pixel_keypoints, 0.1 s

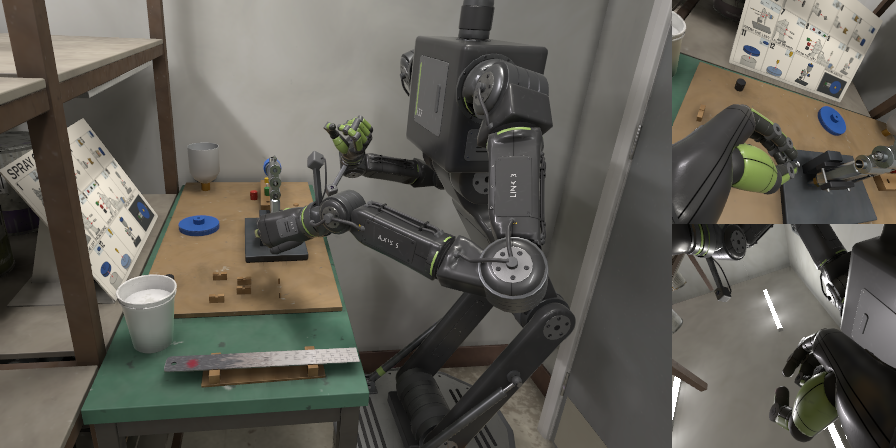R -4 -220 1075, -55 -50 -67, 65 24 -72, 5, tips 18 33 106, 18 62 108, 7 44 74, -10 40 66, -21 39 59. L -126 4 1015, -18 7 98, 95 -25 19, 0, tips 15 -39 124, 23 -54 125, 6 -53 125, -10 -42 59, -22 -41 53. Base. Camera 534, 4 -92 -40

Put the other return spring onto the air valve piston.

R525397500494348500501349500t501500500i500500500m500500500l500500500 L447502516445485512435489512t499495498i500501500m500504498r500500500l501500500 B500500500
